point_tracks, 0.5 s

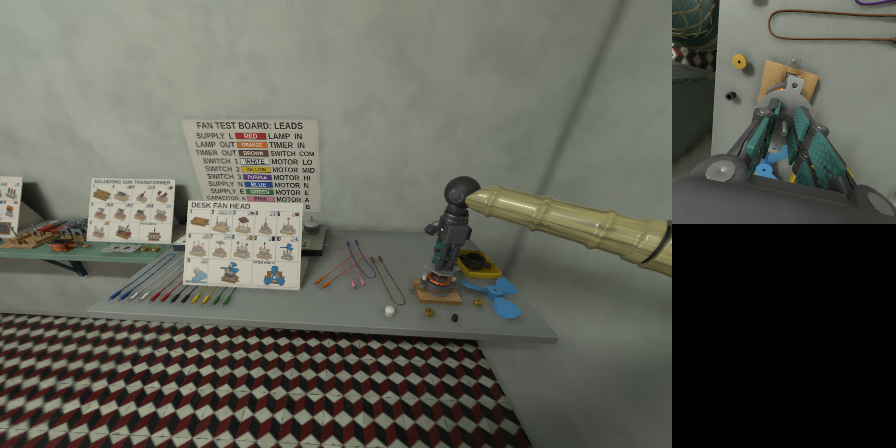R 338 121 707, 0 89 46, 9 -46 89, 21. Base. Camera 559, 0 -89 -46
0: (451.1, 227.8, 0.652)
1: (444.2, 265.3, 0.689)
2: (439.9, 257.5, 0.725)
base: (0.000, 0.000, 0.000)

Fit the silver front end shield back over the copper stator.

0: (450.2, 231.8, 0.657)
1: (442.3, 266.6, 0.703)
2: (440.2, 262.7, 0.721)
